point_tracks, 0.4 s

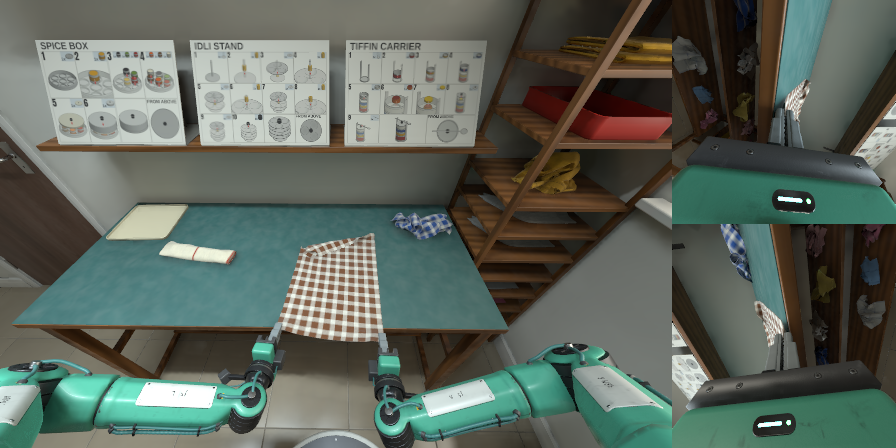R 131 326 674, 6 -40 92, -1 92 40, 2. L -170 307 697, 9 -40 91, 3 -91 -41, 2. Base. Head 0 42. Camera 1495, 0 -74 -67
0: (387.1, 380.6, 0.564)
1: (381.5, 335.2, 0.670)
2: (380.8, 340.8, 0.679)
10: (261.8, 366.6, 0.588)
11: (276.8, 324.8, 0.693)
12: (277.4, 330.3, 0.701)
base: (0.000, 0.000, 0.000)
head: (0.000, 0.733)

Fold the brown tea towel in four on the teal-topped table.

0: (389.3, 354.8, 0.538)
1: (382.6, 321.2, 0.655)
2: (382.1, 327.9, 0.658)
10: (259.5, 344.9, 0.553)
11: (275.3, 313.7, 0.670)
12: (275.3, 320.3, 0.673)
